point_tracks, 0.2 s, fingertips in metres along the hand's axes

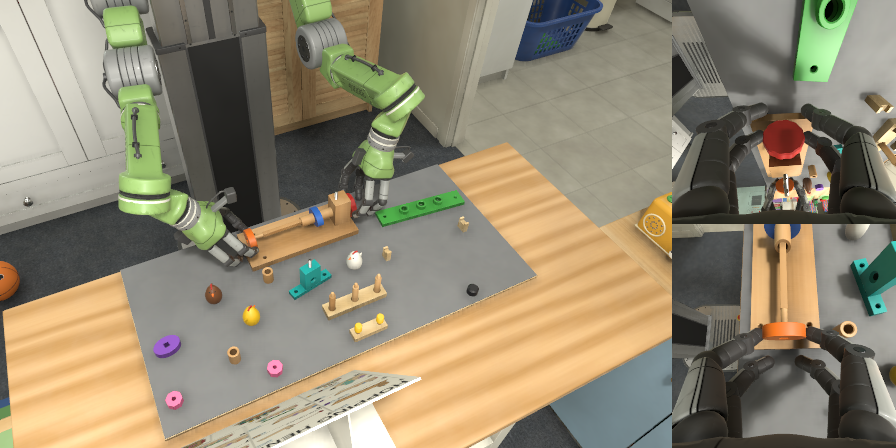R -191 40 1058, 48 37 80, 44 69 -58, 43, tips 18 -29 147, 18 30 147, -18 20 145, -18 -20 145. L 46 -46 1131, -29 76 58, 40 65 -65, 36, tips 18 26 147, 18 -26 146, -18 -30 147, -18 30 147. Base. Camera 869, 2 -66 -75
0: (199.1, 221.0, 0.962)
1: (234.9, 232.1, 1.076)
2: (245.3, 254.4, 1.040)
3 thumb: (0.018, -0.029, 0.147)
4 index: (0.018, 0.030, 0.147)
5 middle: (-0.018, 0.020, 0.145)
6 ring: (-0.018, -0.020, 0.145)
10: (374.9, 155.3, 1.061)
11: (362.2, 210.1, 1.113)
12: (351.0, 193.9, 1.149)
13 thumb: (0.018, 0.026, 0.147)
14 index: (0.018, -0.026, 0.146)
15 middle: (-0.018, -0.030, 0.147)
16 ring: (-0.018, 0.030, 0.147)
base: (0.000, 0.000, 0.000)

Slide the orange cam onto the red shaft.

0: (206.4, 218.5, 0.966)
1: (242.6, 232.4, 1.076)
2: (250.7, 249.3, 1.048)
3 thumb: (0.018, -0.023, 0.146)
4 index: (0.018, 0.020, 0.145)
5 middle: (-0.018, 0.021, 0.146)
6 ring: (-0.018, -0.021, 0.145)
10: (375.0, 155.4, 1.061)
11: (362.2, 210.3, 1.113)
12: (351.1, 194.0, 1.149)
14 index: (0.018, -0.026, 0.147)
15 middle: (-0.018, 0.010, 0.130)
16 ring: (-0.018, -0.010, 0.130)
